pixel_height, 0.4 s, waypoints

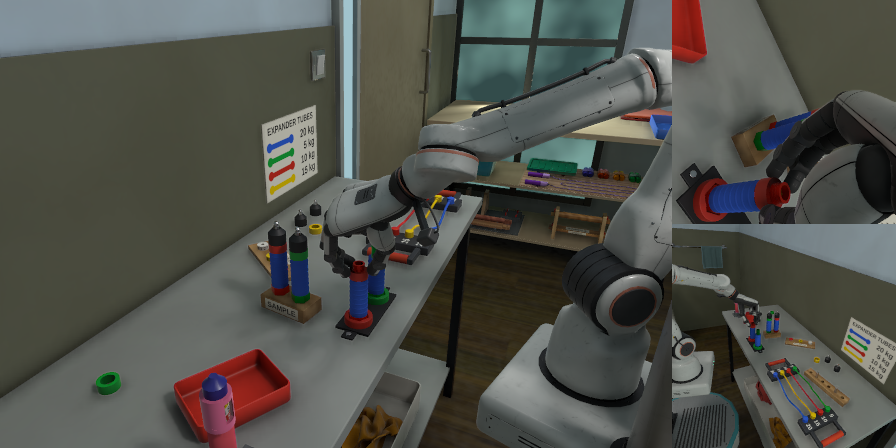R 37 437 797, 6 91 40, -98 -3 21, 24, tips 22 42 177, 34 90 178, 9 86 177, -14 60 81, -31 59 73. Base. Camera 567, 0 41 91, 100 1 0

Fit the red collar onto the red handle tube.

R358266126500500500485t502508498i499494499m500498499r500500500l500501499 B500500500
